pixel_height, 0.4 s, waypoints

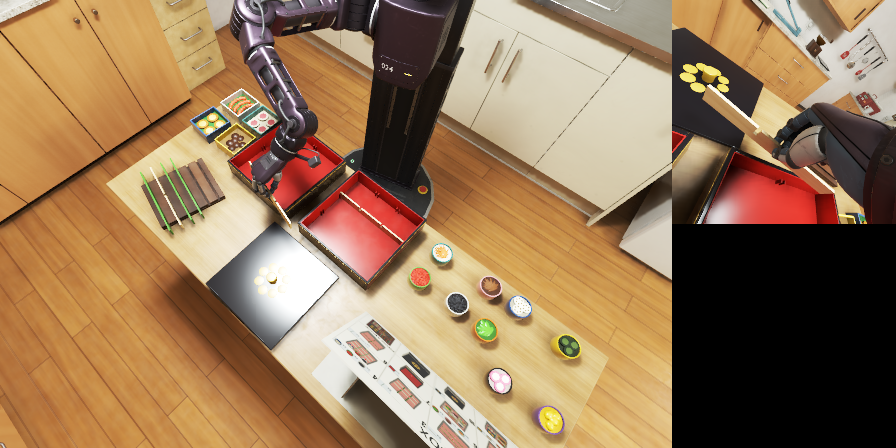R -157 767 491, -8 100 -5, -83 -9 -54, 1, tips 13 33 104, 20 46 105, 5 46 105, -8 35 50, -18 34 45. Base. Camera 879, 1 89 46, 100 -2 0

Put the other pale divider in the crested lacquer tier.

R329209127501501500499t500506499i500497499m500497499r500499501l500500500
